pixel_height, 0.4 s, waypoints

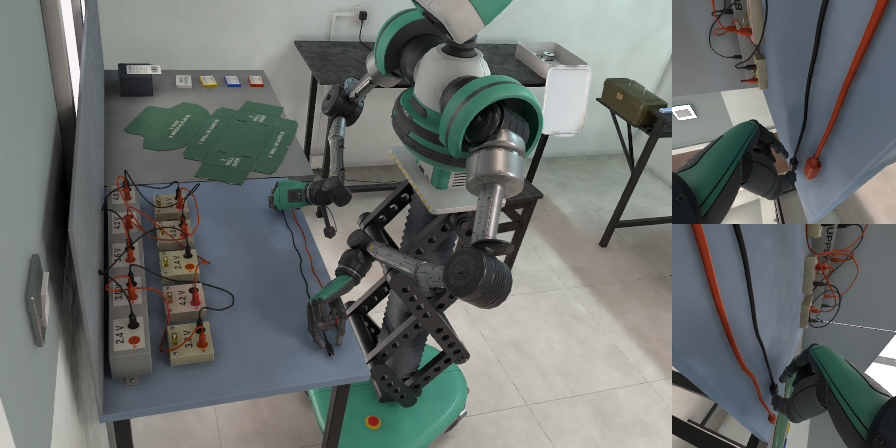R -36 952 1402, -21 60 77, -97 0 -26, 10, tips 15 29 124, 15 64 125, 6 43 74, -10 41 66, -22 39 60. L 101 953 906, 22 61 -76, 96 0 27, 10, tips 15 -29 124, 15 -64 125, 6 -43 74, -10 -40 67, -21 -39 59. Base. Camera 972, 7 58 81, 99 -12 0

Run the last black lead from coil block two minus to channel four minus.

R280205012500500500491t500505500i500493500m500500500r500500500l500500500 L328343012500500500493t500496500i500507500m500500500r500500501l499500500 B500500500
